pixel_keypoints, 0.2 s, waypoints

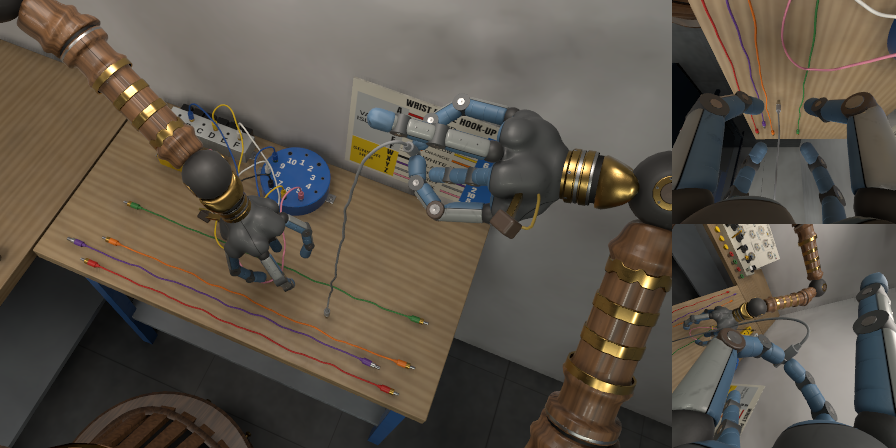R 95 -89 715, -88 -19 44, 25 -97 6, 7, tips 0 -13 161, 127 0 172, 0 14 163, -121 0 176. L -110 79 1169, 37 57 73, -31 -66 68, 81, tips 0 50 179, 50 0 179, 0 -50 179, -50 0 179. Base. Camera 1243, 5 -45 -89

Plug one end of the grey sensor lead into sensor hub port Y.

R672413500572403500577380500t500506495i502500499m500487489r500500500 L418518502440540504453596500t500500500i500500500m500500500r500500500 B500500500
